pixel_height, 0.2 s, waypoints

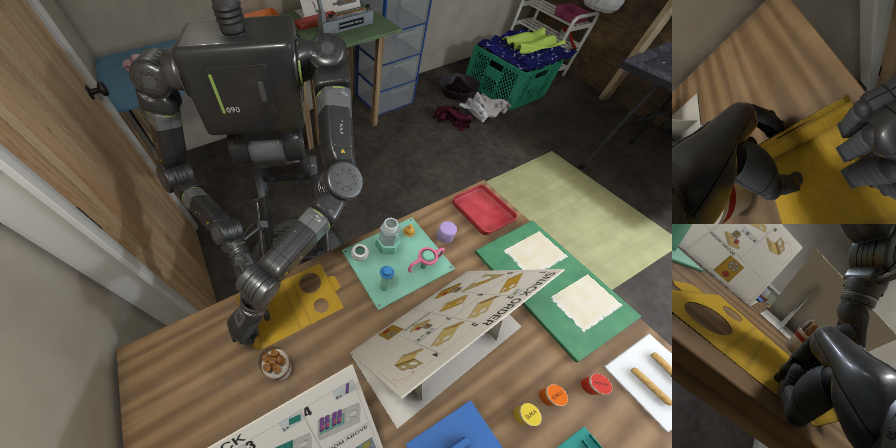R -229 821 342, 29 81 -51, 50 -58 -64, 0, tips 21 44 80, 17 49 125, 6 43 75, -10 40 67, -22 38 60. L -243 799 249, 20 97 12, 83 -23 51, 46, tips 15 -17 124, 24 -77 126, 6 -77 126, -10 -41 66, -22 -39 59. Base. Camera 830, -3 81 58, 100 4 0

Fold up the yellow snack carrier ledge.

R267295003501500501500t500500500i499504500m500500501r500500500l500500500 L257324024500500500499t500500500i500500500m500503499r500500500l500500500 B500500500
